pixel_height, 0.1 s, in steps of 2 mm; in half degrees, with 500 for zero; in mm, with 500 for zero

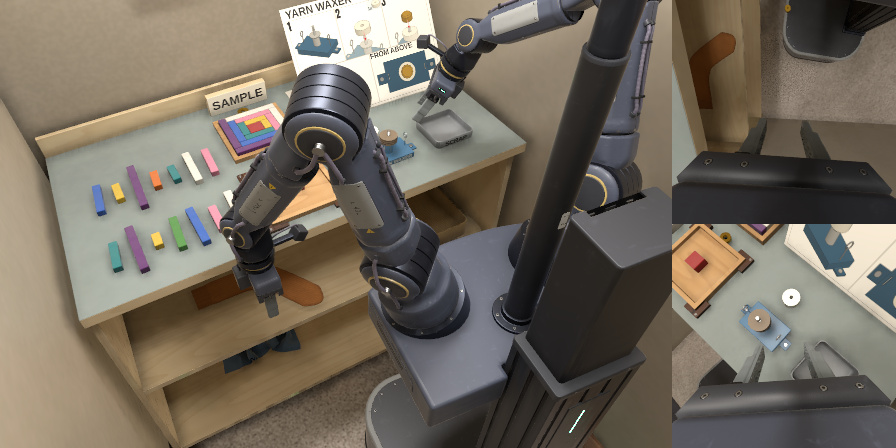R 165 770 1088, -46 88 14, 29 0 96, 56. L -174 864 615, 1 100 1, 42 0 -91, 48. Camera 1742, -4 73 68, 100 5 0

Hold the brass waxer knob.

R420108486 L269324413502498496500
